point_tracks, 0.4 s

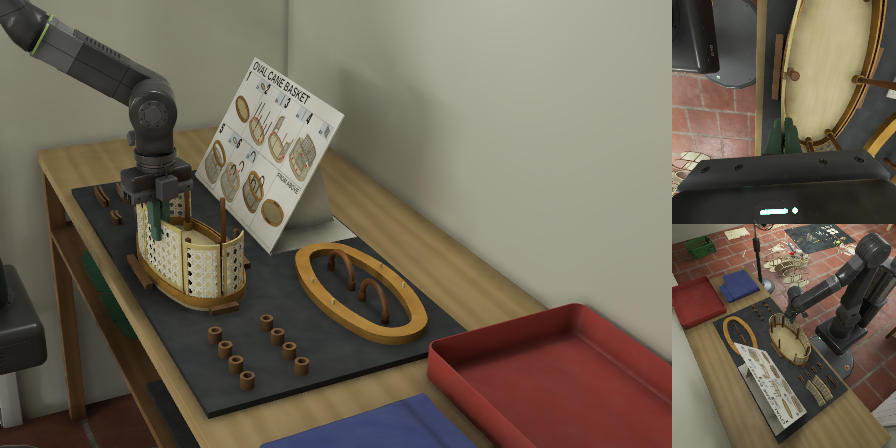R -303 14 1539, -4 90 44, 78 -25 58, 2. Base. Camera 824, 4 -90 -44
0: (155.2, 166.3, 1.487)
1: (152.9, 232.6, 1.533)
2: (164.5, 229.3, 1.546)
base: (0.000, 0.000, 0.000)

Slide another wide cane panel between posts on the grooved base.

0: (155.3, 172.1, 1.491)
1: (153.6, 237.9, 1.537)
2: (164.0, 234.9, 1.549)
